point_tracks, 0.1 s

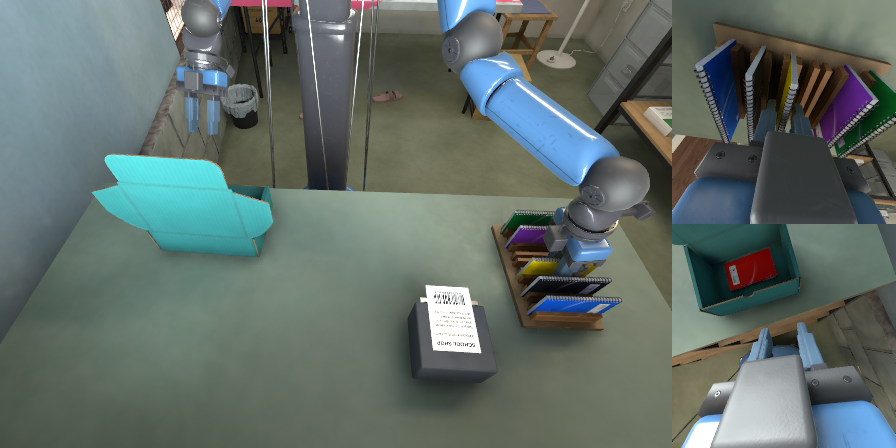R -305 -220 759, -12 94 31, -98 -16 10, 38. L 425 78 631, 20 60 78, 3 -80 60, 24. Base. Camera 1455, 1 -60 -80
0: (201.5, 70.0, 0.722)
1: (213.7, 128.5, 0.756)
2: (190.0, 125.3, 0.762)
10: (582.6, 227.0, 0.537)
11: (554.0, 254.1, 0.644)
12: (562.8, 274.2, 0.618)
base: (0.000, 0.000, 0.000)

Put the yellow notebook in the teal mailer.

0: (201.5, 70.0, 0.722)
1: (213.7, 128.5, 0.756)
2: (190.1, 125.3, 0.762)
10: (581.9, 227.6, 0.539)
11: (553.6, 254.8, 0.645)
12: (562.4, 274.8, 0.619)
